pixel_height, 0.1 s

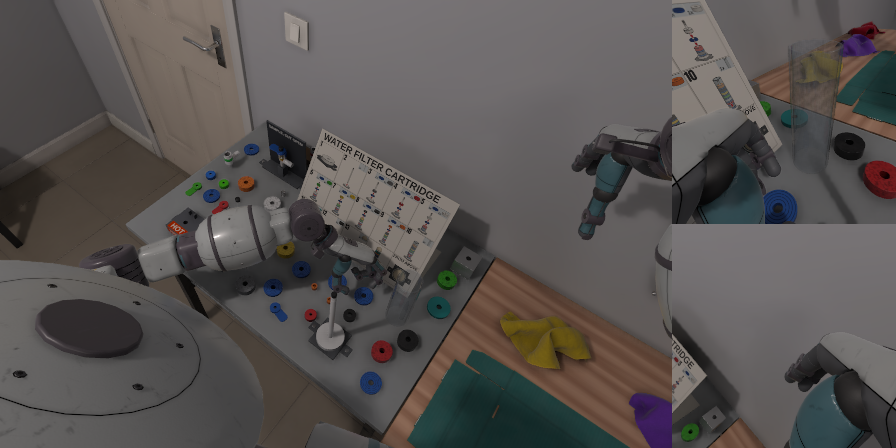R 425 497 437, 0 100 0, 31 0 95, 119, tips 21 -14 152, 30 130 154, 6 130 155. L 106 1000 522, 12 89 -44, -96 -1 -27, 34, tips 22 -21 138, 24 -96 140, 9 -55 93. Base. Camera 1063, 4 81 59, 100 -4 0

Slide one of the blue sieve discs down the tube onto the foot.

R586193566 L359290043499498499500t501500500i500500500m500500500 B500500500
